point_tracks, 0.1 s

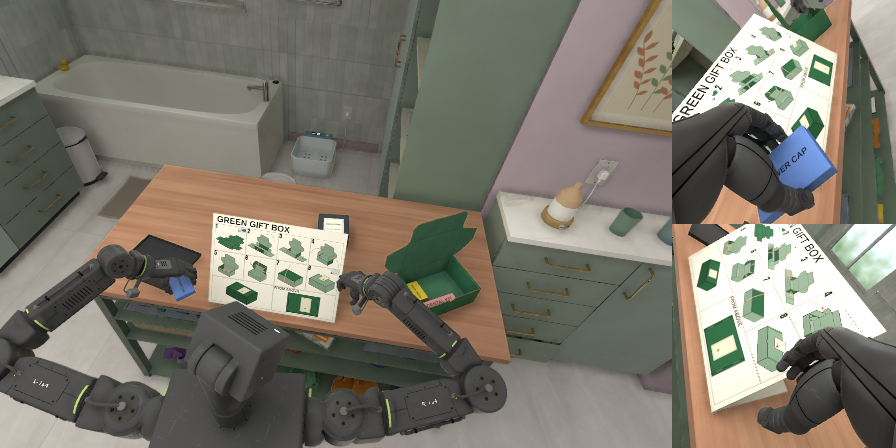R 31 206 1082, -16 62 77, -56 -70 45, 40, tips 13 13 104, 18 66 106, 3 66 105, -10 66 102, -23 68 92. L -437 177 1062, 5 66 75, -87 40 -30, 50, tips 13 -7 105, 18 -70 105, 3 -70 105, -10 -70 102, -23 -67 92. Base. Camera 1074, 8 -71 -70
0: (353.8, 272.6, 0.990)
1: (351.8, 302.3, 1.068)
2: (339.9, 286.1, 1.095)
3: (0.013, 0.013, 0.104)
4: (0.018, 0.066, 0.106)
5: (0.003, 0.066, 0.105)
6: (-0.010, 0.066, 0.102)
7: (-0.023, 0.068, 0.092)
10: (164.7, 260.3, 0.972)
11: (168.9, 290.7, 1.051)
12: (193.2, 279.7, 1.072)
13: (0.013, -0.007, 0.105)
14: (0.018, -0.070, 0.105)
15: (0.003, -0.070, 0.105)
16: (-0.010, -0.070, 0.102)
17: (-0.023, -0.067, 0.092)
base: (0.000, 0.000, 0.000)

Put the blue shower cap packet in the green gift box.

0: (354.2, 272.8, 0.989)
1: (352.1, 302.5, 1.068)
2: (340.1, 286.2, 1.095)
6: (-0.010, 0.065, 0.102)
10: (165.0, 260.4, 0.971)
11: (171.7, 289.6, 1.053)
12: (191.0, 280.8, 1.069)
13: (0.014, -0.021, 0.104)
14: (0.018, -0.062, 0.105)
15: (0.003, -0.066, 0.104)
16: (-0.011, -0.069, 0.102)
base: (-0.006, -0.043, 0.021)
